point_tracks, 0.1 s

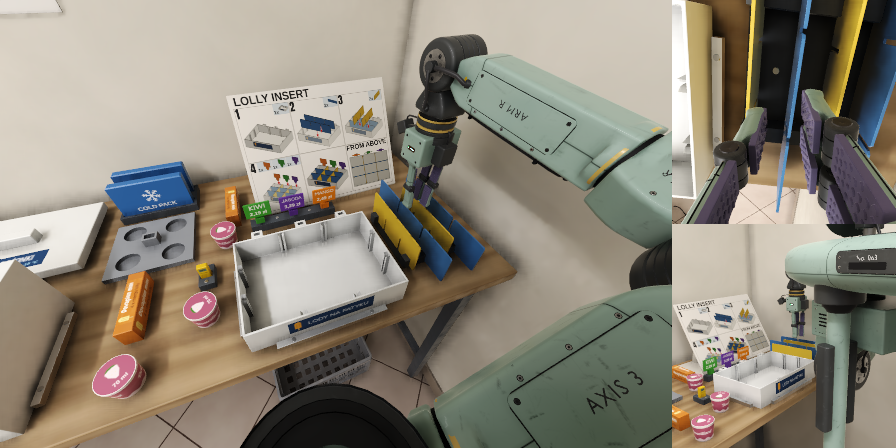R 168 -57 550, -1 72 69, 89 -31 33, 24. Base. Head -1 44. Camera 475, 0 -72 -70
0: (428.9, 143.0, 0.466)
1: (406.0, 198.8, 0.542)
2: (422.3, 193.1, 0.557)
base: (0.000, 0.000, 0.000)
head: (-0.016, 0.769)

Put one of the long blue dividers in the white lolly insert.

0: (425.2, 146.6, 0.480)
1: (402.8, 200.0, 0.557)
2: (420.0, 195.5, 0.569)
head: (-0.017, 0.766)
